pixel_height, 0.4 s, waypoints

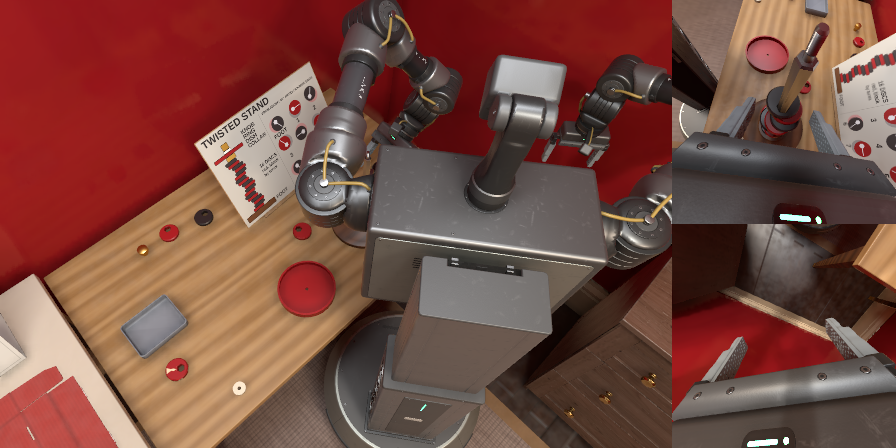R 629 1023 815, 0 100 0, -99 0 16, 110. L 89 987 745, -57 68 -46, -63 0 77, 76. Base. Camera 1210, -1 86 51, 100 1 0

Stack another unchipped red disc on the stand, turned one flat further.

R567158186 L364149253500467500500 B500500500
